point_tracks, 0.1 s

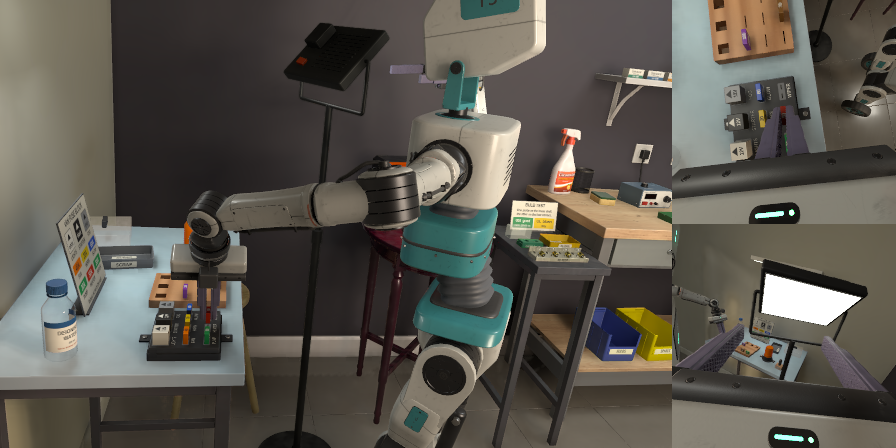R 211 -439 1651, -86 15 -50, -51 -40 76, 128. L -248 170 1095, -17 72 68, 98 4 20, 8. Base. Camera 597, 10 -94 -32
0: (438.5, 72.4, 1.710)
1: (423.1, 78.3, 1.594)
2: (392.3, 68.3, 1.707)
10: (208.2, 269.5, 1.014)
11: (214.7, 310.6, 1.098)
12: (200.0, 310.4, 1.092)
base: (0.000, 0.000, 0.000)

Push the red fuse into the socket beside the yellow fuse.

10: (208.0, 273.3, 1.017)
11: (212.4, 314.0, 1.100)
12: (201.9, 313.9, 1.096)
